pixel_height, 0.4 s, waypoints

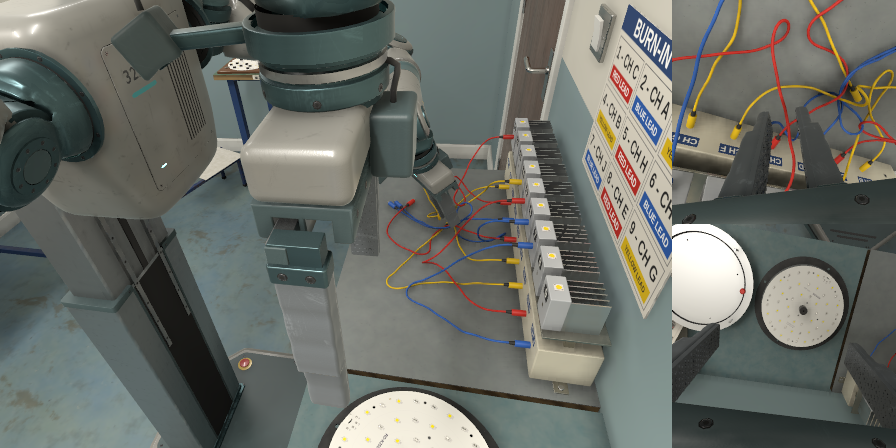R -13 247 214, 0 100 0, 21 0 98, 128. L 186 579 727, 38 92 14, -35 1 94, 25. Base. Camera 720, -6 62 78, 100 9 0

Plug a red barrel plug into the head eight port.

R349301474500500500500 L418185107497470507500 B500500500
